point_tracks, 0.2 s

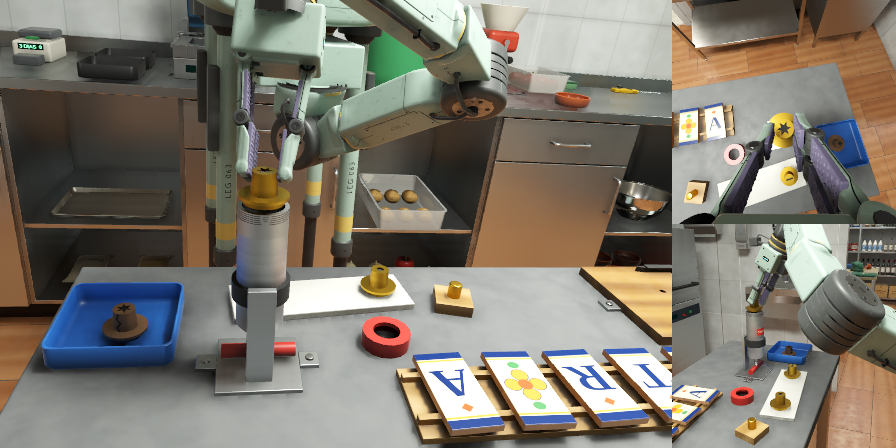R -65 -59 497, -10 99 -9, -100 -10 0, 23. Camera 386, 9 -91 -41
0: (279.2, 38.3, 0.508)
1: (288.5, 162.2, 0.497)
2: (243.1, 157.8, 0.497)

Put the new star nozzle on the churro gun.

0: (279.0, 44.8, 0.512)
1: (285.3, 167.7, 0.501)
2: (246.2, 163.9, 0.500)
